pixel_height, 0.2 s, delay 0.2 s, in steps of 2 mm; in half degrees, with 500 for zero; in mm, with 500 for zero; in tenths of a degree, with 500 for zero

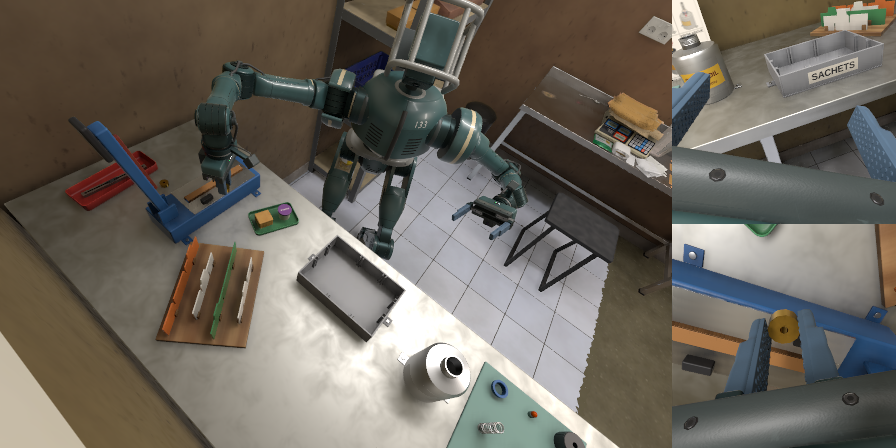R -167 655 542, 1 100 0, -14 0 -99, 23. L 527 639 497, -81 6 -59, -51 42 75, 110. Base. Camera 1585, 16 81 57, 98 -19 0

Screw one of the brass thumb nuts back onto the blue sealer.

R221175465499469500477 L473224473
